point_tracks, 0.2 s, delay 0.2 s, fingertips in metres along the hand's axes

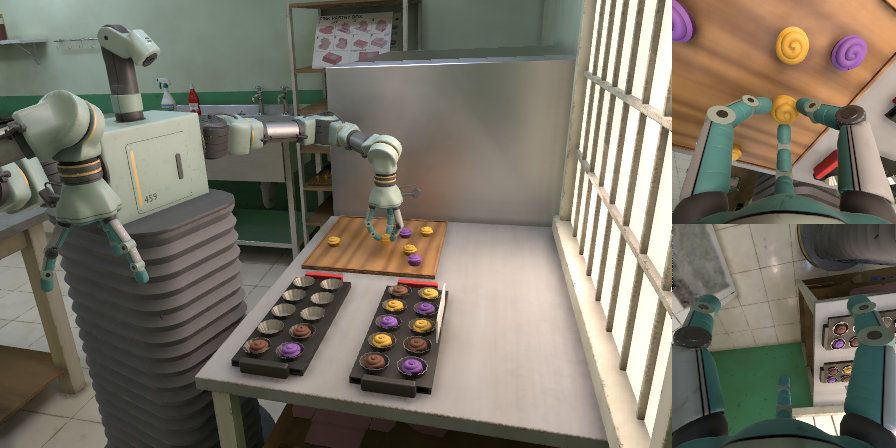R -380 72 838, 5 93 35, 81 -24 53, 142, tips 0 -82 147, 71 41 147, -71 41 147. L 143 31 1456, 5 93 35, 63 24 -74, 32, tips 0 24 146, 21 -12 146, -21 -12 146. Base. Camera 623, -5 -93 -35
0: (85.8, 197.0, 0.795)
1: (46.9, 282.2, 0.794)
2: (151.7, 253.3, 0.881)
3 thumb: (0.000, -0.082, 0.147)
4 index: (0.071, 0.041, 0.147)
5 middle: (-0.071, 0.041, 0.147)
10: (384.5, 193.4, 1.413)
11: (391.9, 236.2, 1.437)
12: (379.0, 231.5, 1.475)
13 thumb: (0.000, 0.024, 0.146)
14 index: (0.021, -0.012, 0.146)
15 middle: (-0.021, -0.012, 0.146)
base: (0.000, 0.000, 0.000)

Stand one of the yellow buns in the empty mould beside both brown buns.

0: (85.6, 197.3, 0.794)
1: (46.7, 282.5, 0.794)
2: (151.5, 253.5, 0.880)
10: (362.6, 199.0, 1.327)
11: (368.9, 243.6, 1.356)
12: (359.6, 239.9, 1.383)
13 thumb: (0.000, 0.021, 0.145)
14 index: (0.018, -0.010, 0.144)
15 middle: (-0.017, -0.009, 0.144)
